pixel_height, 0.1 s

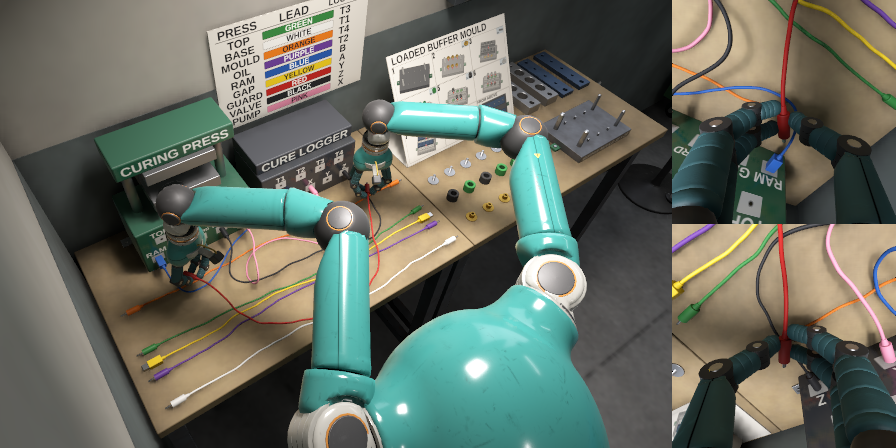R 124 951 869, 0 100 3, -99 0 -11, 5, tips 0 -11 145, 12 11 146, -12 12 147. L -260 951 609, -5 100 1, -46 -1 -89, 6, tips 0 12 145, 12 -10 146, -12 -12 146. Base. Camera 1025, 4 78 62, 100 -5 0

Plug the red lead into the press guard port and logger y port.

R358187075501481501495t500523488i500483493m500480491 L198264074500518500494t500485493i500511496m500513495 B500500500
